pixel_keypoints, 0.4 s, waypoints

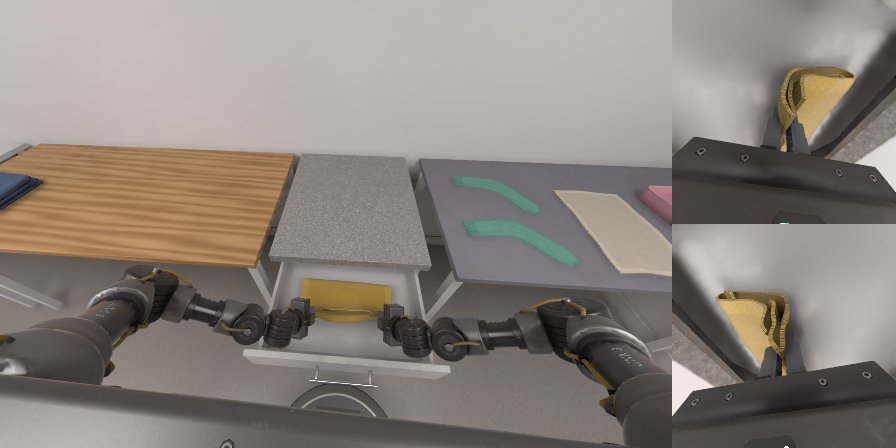R 152 316 771, -23 14 96, -5 99 -15, 7. L -85 305 782, 29 16 94, 6 -99 15, 8. Base. Head 5 48. Camera 827, 0 -67 -74

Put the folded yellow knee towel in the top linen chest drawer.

R560659498543637497543644500 L459649497475630496474639499 B500500500 E501500
